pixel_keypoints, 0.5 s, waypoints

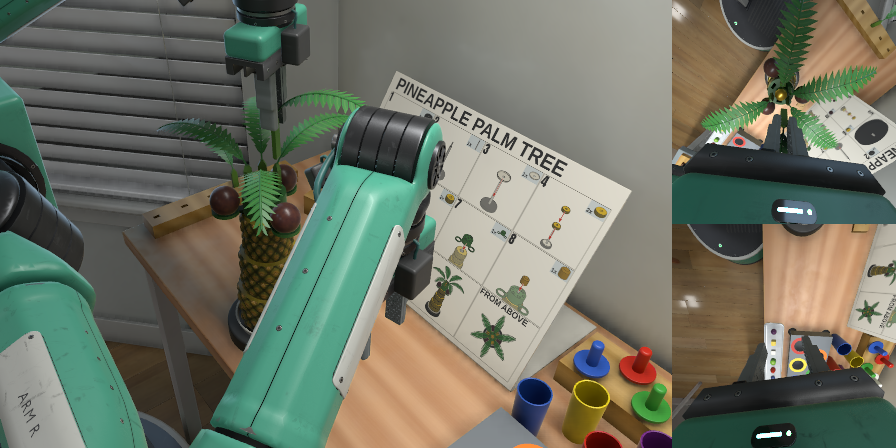R 43 107 654, -1 79 61, 63 -47 61, 51. L -76 -130 766, 0 79 62, 39 -57 72, 10. Camera 727, 0 -79 -61

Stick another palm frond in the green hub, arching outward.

R546517501520683501561623501 L430244523440377515433388525
